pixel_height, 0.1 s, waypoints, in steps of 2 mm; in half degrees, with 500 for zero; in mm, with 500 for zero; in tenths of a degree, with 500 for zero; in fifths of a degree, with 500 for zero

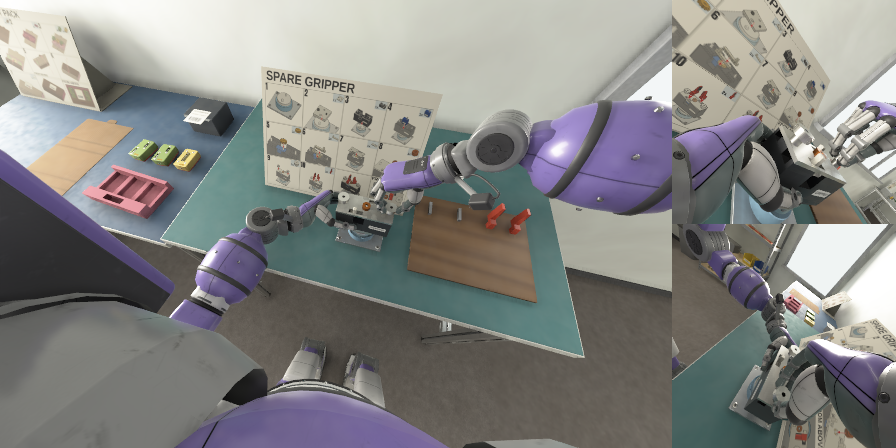R 122 412 269, 1 100 1, -95 1 31, 18, tips 15 31 124, 24 63 125, 6 65 125, -10 42 56. L 48 482 293, 94 19 -28, -29 1 -96, 50, tips 16 -14 124, 21 -79 125, 4 -79 125, -12 -79 121. Base. Head 15 61. Camera 1402, 0 87 48, 100 0 0

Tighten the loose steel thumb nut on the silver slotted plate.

R391206495500523501484t501512497i499496499m500495498r500501499 L354214460500500500486t501463490i499522496m499511497r499506499 B500500500 E500499
